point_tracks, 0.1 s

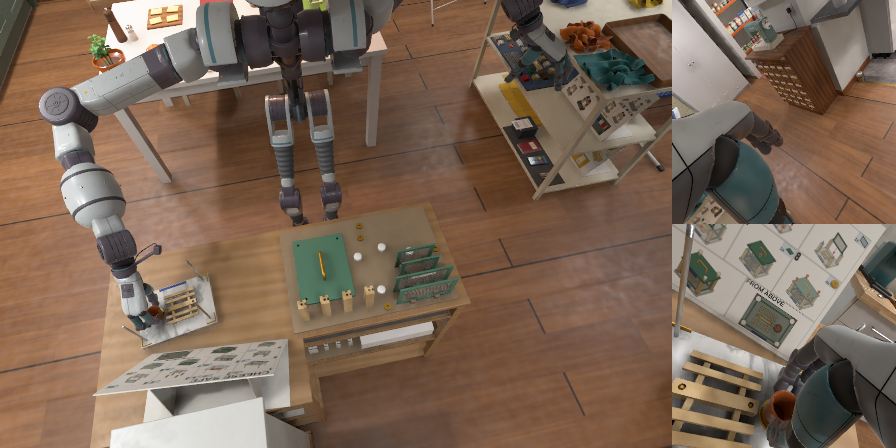R -575 276 1209, 4 52 85, 10 85 -52, 32, tips 22 30 153, 33 83 155, 8 83 154. L 604 -436 1171, 5 51 86, -96 -21 18, 119, tips 22 14 152, 30 -130 154, 6 -130 154. Base. Camera 1210, -4 -52 -86
0: (133.8, 296.9, 1.107)
1: (153.5, 302.7, 1.223)
2: (151.0, 318.8, 1.196)
3: (0.022, 0.030, 0.153)
4: (0.033, 0.083, 0.155)
5: (0.008, 0.083, 0.154)
10: (550.2, 44.0, 1.069)
11: (509.4, 76.7, 1.184)
12: (557.5, 83.1, 1.159)
13: (0.022, 0.014, 0.152)
14: (0.030, -0.130, 0.154)
15: (0.006, -0.130, 0.154)
base: (0.000, 0.000, 0.000)

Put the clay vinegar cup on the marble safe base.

0: (133.8, 296.9, 1.108)
1: (153.2, 304.9, 1.220)
2: (151.4, 316.4, 1.200)
3: (0.023, 0.038, 0.152)
4: (0.033, 0.078, 0.153)
5: (0.008, 0.080, 0.153)
10: (550.2, 44.0, 1.068)
11: (509.5, 76.7, 1.184)
12: (557.6, 83.1, 1.159)
